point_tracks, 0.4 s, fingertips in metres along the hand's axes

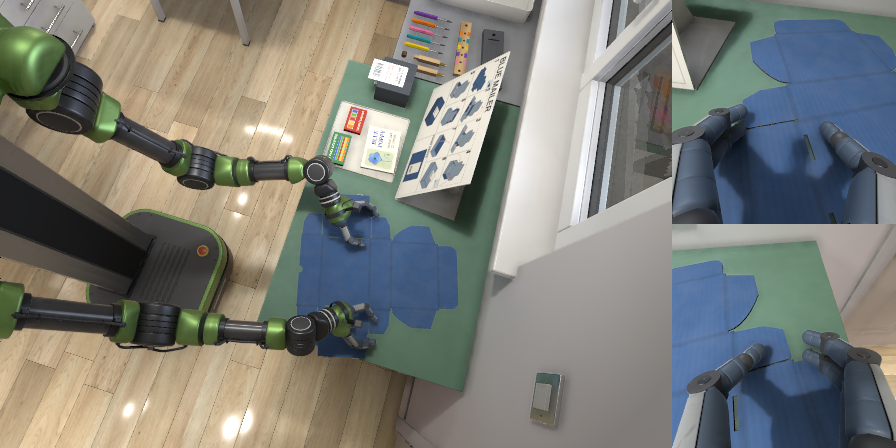R 96 294 1182, 73 39 56, -26 92 -31, 40, tips 0 -29 145, 12 28 147, -12 28 147. L 92 13 1265, 72 44 54, -33 90 -29, 81, tips 0 49 145, 12 -48 147, -12 -50 146. Base. Camera 1995, 3 -29 -96
0: (338.2, 317.3, 1.115)
1: (372.2, 318.4, 1.191)
2: (367.2, 339.8, 1.172)
3 thumb: (0.000, -0.029, 0.145)
4 index: (0.012, 0.028, 0.147)
5 middle: (-0.012, 0.028, 0.147)
10: (337.0, 208.9, 1.201)
11: (360.9, 242.8, 1.250)
12: (371.3, 212.1, 1.279)
13 thumb: (0.000, 0.049, 0.145)
14 index: (0.012, -0.048, 0.147)
15 middle: (-0.012, -0.050, 0.146)
base: (0.000, 0.000, 0.000)

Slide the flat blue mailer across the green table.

0: (306.5, 329.2, 1.105)
1: (342.8, 329.5, 1.181)
2: (337.2, 351.4, 1.163)
3 thumb: (0.000, -0.029, 0.146)
10: (319.2, 220.7, 1.189)
11: (344.0, 254.3, 1.239)
12: (354.8, 223.5, 1.268)
15 middle: (-0.012, -0.047, 0.147)
